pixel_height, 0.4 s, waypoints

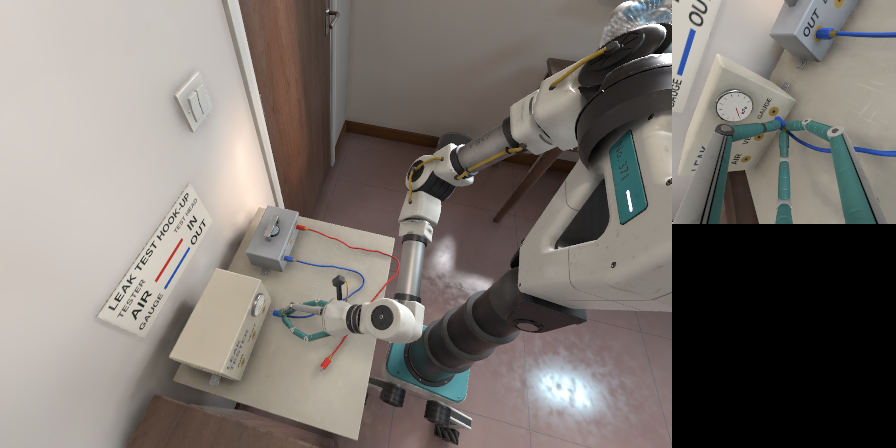R -119 775 227, -80 56 20, 54 83 -14, 8, tips 0 -13 200, 8 5 200, -8 5 200. Camera 828, 1 84 54, 100 -1 0

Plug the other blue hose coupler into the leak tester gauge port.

R284314049500502500499t500500500i485498495m516499495
